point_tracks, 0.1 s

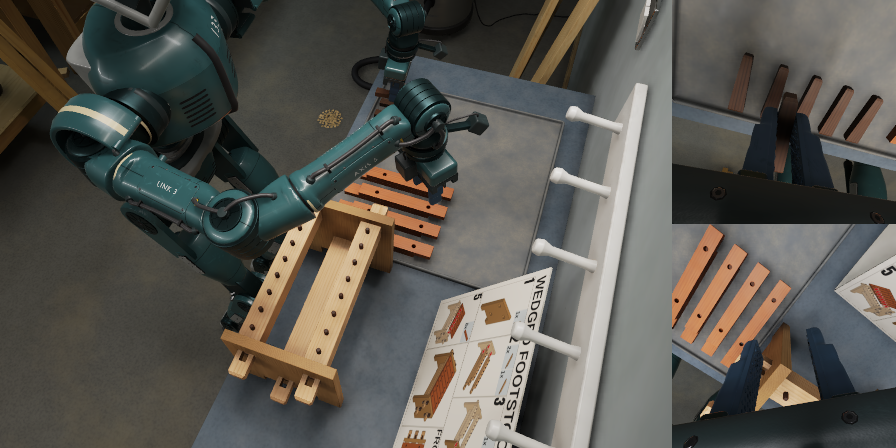R 154 -62 916, 18 47 87, 47 73 -49, 38. L 139 -308 1277, -2 53 85, -28 81 -51, 13. Base. Camera 1863, -7 -51 -86
0: (423.4, 144.9, 0.812)
1: (416.7, 174.8, 0.930)
2: (435.6, 198.8, 0.902)
10: (400.0, 52.4, 1.175)
11: (392.1, 97.6, 1.268)
12: (395.3, 88.0, 1.285)
base: (0.000, 0.000, 0.000)

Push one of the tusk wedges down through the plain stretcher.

0: (391.2, 154.1, 0.788)
1: (393.5, 180.4, 0.907)
2: (418.4, 200.2, 0.879)
10: (397.2, 60.8, 1.134)
11: (387.0, 104.9, 1.230)
12: (388.5, 98.9, 1.240)
